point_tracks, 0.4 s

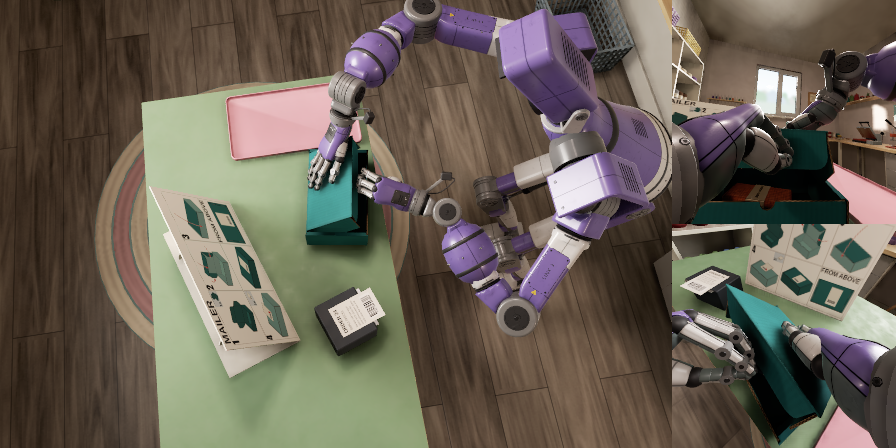R 34 -147 1692, 43 47 77, -79 62 7, 31, tips 56 104 74, 27 144 96, 5 155 101, -17 145 97. L 74 -124 1653, -62 -42 67, 73 2 68, 0, tips 15 -42 123, 21 -51 125, 4 -50 125, -12 -54 120. Base. Camera 2435, -2 -36 -93
0: (327.8, 138.4, 1.599)
1: (356.4, 158.8, 1.691)
2: (340.6, 171.3, 1.694)
3: (0.056, 0.104, 0.074)
4: (0.027, 0.144, 0.096)
5: (0.005, 0.155, 0.101)
6: (-0.017, 0.145, 0.097)
10: (397.6, 191.7, 1.572)
11: (367.6, 173.3, 1.660)
12: (361.9, 172.7, 1.646)
13: (0.015, -0.042, 0.123)
14: (0.021, -0.051, 0.125)
15: (0.004, -0.050, 0.125)
16: (-0.012, -0.054, 0.120)
base: (0.000, 0.000, 0.000)

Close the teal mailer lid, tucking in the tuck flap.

0: (339.6, 142.8, 1.619)
1: (358.4, 164.8, 1.721)
2: (343.0, 175.2, 1.717)
3: (0.058, 0.103, 0.075)
4: (0.026, 0.142, 0.098)
5: (0.005, 0.151, 0.104)
6: (-0.018, 0.144, 0.099)
10: (395.9, 195.4, 1.592)
11: (366.4, 176.8, 1.679)
12: (360.7, 176.3, 1.665)
13: (0.015, -0.044, 0.122)
14: (0.021, -0.049, 0.124)
15: (0.004, -0.049, 0.125)
16: (-0.012, -0.056, 0.121)
